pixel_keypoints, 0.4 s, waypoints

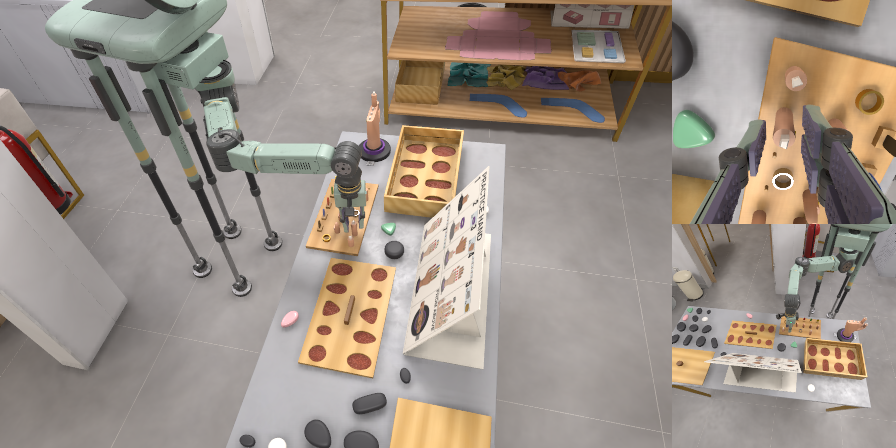R 51 -4 1403, 10 65 75, -99 3 11, 30. Base. Camera 1125, -10 -65 -75

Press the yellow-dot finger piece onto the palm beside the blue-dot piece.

R513454501520497502513497500 B500500500
